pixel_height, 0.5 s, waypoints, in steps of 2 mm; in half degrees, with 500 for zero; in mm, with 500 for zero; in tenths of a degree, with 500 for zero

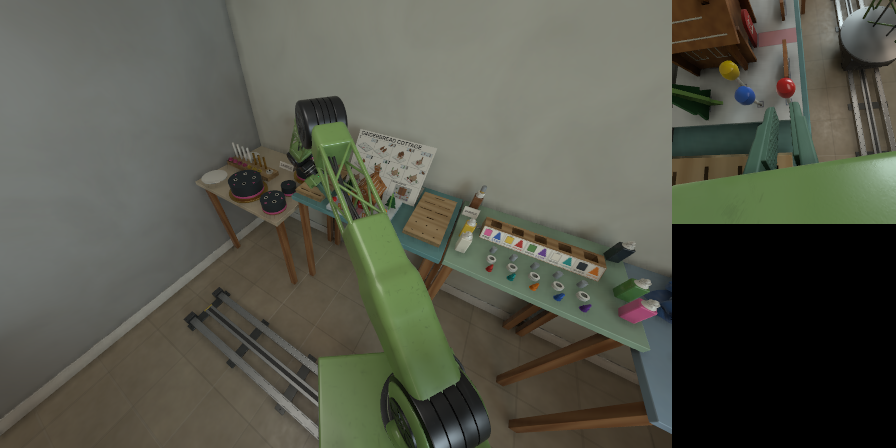R -32 711 898, 59 74 -31, -42 -5 -91, 16. Base. Camera 1633, 0 71 70, 100 0 0

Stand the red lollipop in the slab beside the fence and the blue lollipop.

R333190477495463521500 B500500500
